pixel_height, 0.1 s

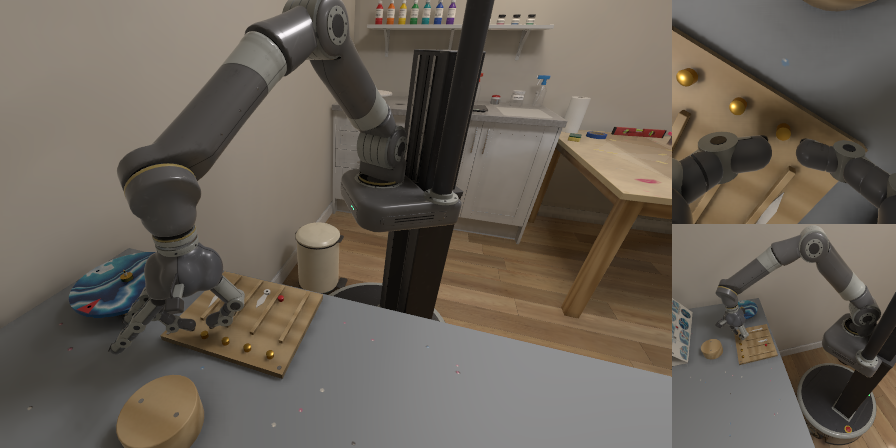R -237 446 393, 0 100 0, -98 0 -21, 17, tips 0 -21 158, 30 125 157, 0 19 160, -30 125 157. Base. Camera 486, 1 50 86, 100 -1 0

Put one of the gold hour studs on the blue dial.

R201326037500500500501t500500500i500500499m500501500r500500500 B500500500
